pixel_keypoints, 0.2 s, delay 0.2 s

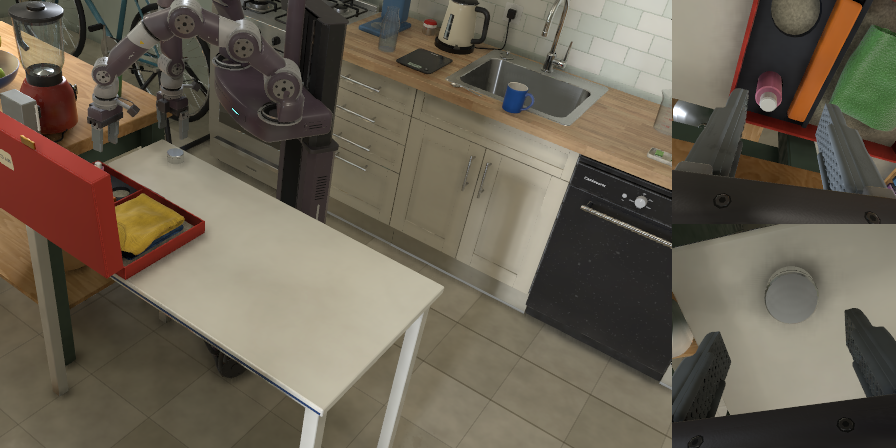R -525 -304 2280, -11 80 58, 80 42 -42, 86. L -670 -237 2060, -18 80 57, -43 45 -78, 52. Base. Camera 2048, 12 -81 -58

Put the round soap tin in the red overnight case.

R337314504328357503349373505 L282307474272372469285356476 B500500500
